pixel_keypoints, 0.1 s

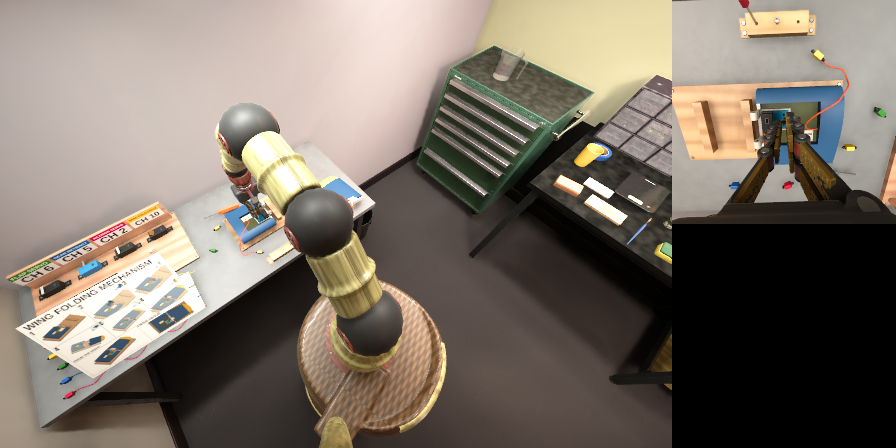R -333 -49 1132, 0 53 85, -78 53 -33, 6. Base. Camera 1046, 0 -52 -85

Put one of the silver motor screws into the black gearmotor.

R413455505422481503419483506
